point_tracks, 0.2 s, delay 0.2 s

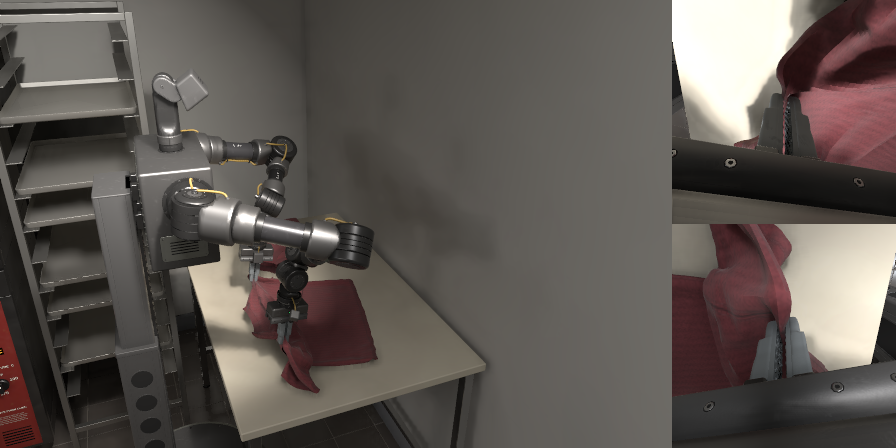R -153 334 1586, -15 92 37, -87 5 -49, 6. L -287 185 1898, -15 92 37, 94 1 35, 4. Base. Camera 1079, 1 -90 -43
0: (287.2, 302.2, 1.542)
1: (286.3, 337.3, 1.593)
2: (278.1, 338.7, 1.580)
10: (255.8, 245.1, 1.854)
11: (255.9, 276.2, 1.902)
12: (248.9, 276.3, 1.893)
base: (0.000, 0.000, 0.000)

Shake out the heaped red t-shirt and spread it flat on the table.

0: (272.3, 307.0, 1.538)
1: (269.1, 342.5, 1.584)
2: (262.6, 343.3, 1.574)
10: (241.9, 249.6, 1.848)
11: (240.9, 280.9, 1.894)
12: (233.4, 280.7, 1.885)
